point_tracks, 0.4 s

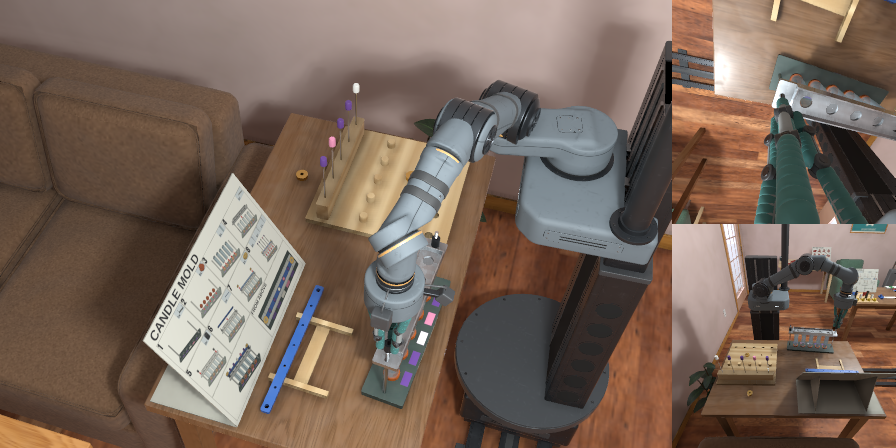R 98 216 1469, 0 64 77, -61 -60 51, 16. Base. Camera 1498, -1 -62 -78
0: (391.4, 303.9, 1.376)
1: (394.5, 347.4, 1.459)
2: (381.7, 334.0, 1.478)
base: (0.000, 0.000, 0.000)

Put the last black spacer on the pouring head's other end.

0: (391.1, 307.1, 1.384)
1: (392.9, 348.9, 1.469)
2: (382.7, 338.2, 1.484)
